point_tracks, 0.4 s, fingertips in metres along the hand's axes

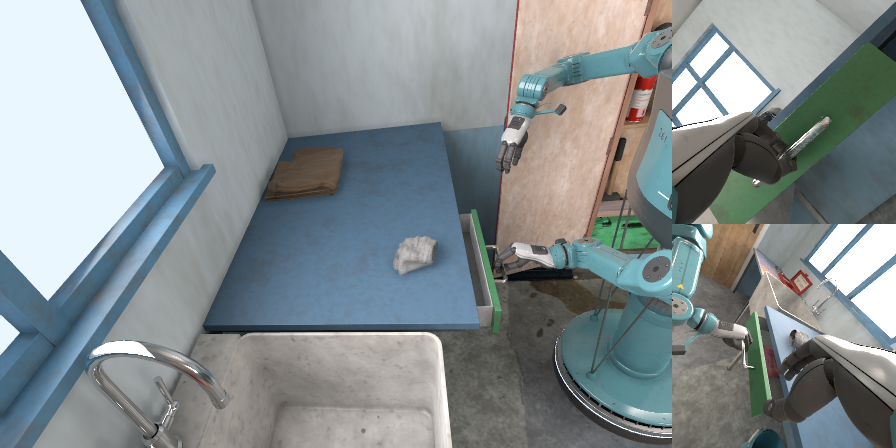R 509 -172 1157, 10 83 55, -72 44 -54, 42, tips 15 18 124, 21 75 125, 4 76 126. L 463 126 1129, -57 58 58, 81 52 28, 0, tips 16 -41 123, 21 -50 125, 7 -45 122. Base. Camera 1634, -17 -78 -61
0: (516.0, 124.3, 1.090)
1: (514.6, 160.2, 1.173)
2: (504.3, 167.9, 1.140)
3 thumb: (0.015, 0.018, 0.124)
4 index: (0.021, 0.075, 0.125)
5 middle: (0.004, 0.076, 0.126)
10: (534.0, 243.8, 1.060)
11: (500.0, 268.8, 1.132)
12: (495.2, 265.4, 1.126)
13 thumb: (0.016, -0.041, 0.123)
14 index: (0.021, -0.050, 0.125)
15 middle: (0.007, -0.045, 0.122)
base: (0.000, 0.000, 0.000)

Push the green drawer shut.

0: (516.7, 121.7, 1.093)
1: (515.6, 157.8, 1.175)
2: (504.3, 165.2, 1.144)
4 index: (0.021, 0.076, 0.125)
5 middle: (0.004, 0.075, 0.126)
10: (522.9, 243.7, 1.064)
11: (489.9, 268.6, 1.136)
12: (485.0, 265.2, 1.131)
13 thumb: (0.020, -0.078, 0.101)
14 index: (0.019, -0.028, 0.113)
15 middle: (0.005, -0.040, 0.119)
